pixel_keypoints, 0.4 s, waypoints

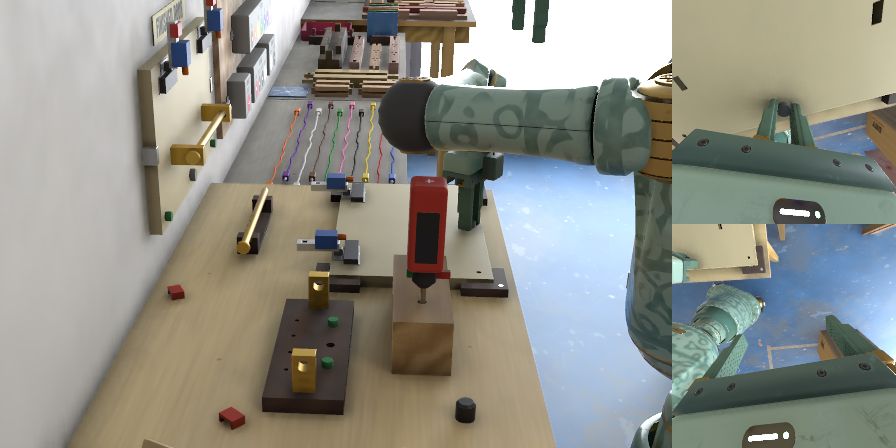R 331 -336 1639, 0 93 37, -11 -37 92, 110. L 210 -7 1496, 0 92 38, 56 -32 77, 18. Base. Camera 593, 0 -92 -38

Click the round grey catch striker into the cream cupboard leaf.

R695120500 L636383500639484503624500496 B500500500
